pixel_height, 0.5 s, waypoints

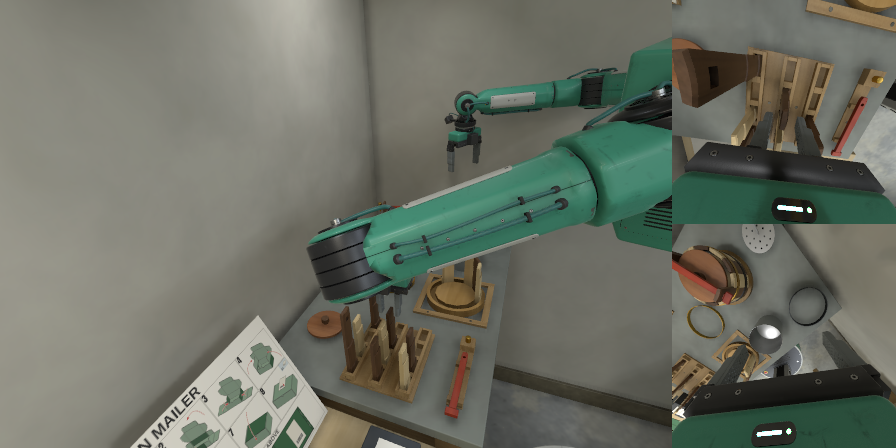R 407 428 1255, 1 100 1, 86 -1 50, 110. L 69 626 751, 0 100 0, 89 0 -45, 34. Base. Camera 770, -5 44 90, 99 11 0

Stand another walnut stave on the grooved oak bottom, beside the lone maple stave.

R463163342 L389313128500500500466 B500500500
